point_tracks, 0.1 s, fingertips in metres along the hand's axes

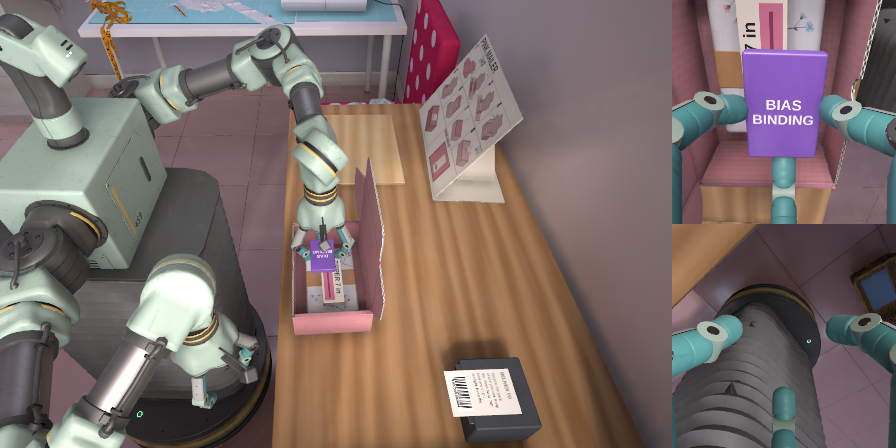R -191 238 681, -2 66 75, -91 30 -28, 64, tips 0 -40 147, 34 20 147, -35 20 146. L -30 47 866, -1 66 75, -82 43 -39, 49, tips 0 34 147, 30 -17 146, -24 -14 145. Base. Camera 1586, 1 -66 -75
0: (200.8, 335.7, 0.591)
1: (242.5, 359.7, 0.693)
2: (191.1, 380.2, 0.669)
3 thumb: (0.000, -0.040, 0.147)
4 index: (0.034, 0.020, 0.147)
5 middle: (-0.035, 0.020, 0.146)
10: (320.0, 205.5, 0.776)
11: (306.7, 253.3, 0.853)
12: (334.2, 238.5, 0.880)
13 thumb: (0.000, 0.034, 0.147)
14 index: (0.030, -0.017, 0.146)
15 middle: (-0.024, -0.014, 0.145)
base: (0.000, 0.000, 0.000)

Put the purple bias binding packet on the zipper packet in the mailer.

0: (200.8, 335.7, 0.591)
1: (242.5, 359.6, 0.693)
2: (191.1, 380.2, 0.669)
4 index: (0.035, 0.020, 0.147)
10: (322.0, 209.2, 0.775)
11: (311.7, 255.1, 0.854)
12: (333.6, 243.8, 0.874)
13 thumb: (0.000, 0.020, 0.141)
14 index: (0.018, -0.001, 0.139)
15 middle: (-0.020, -0.010, 0.144)
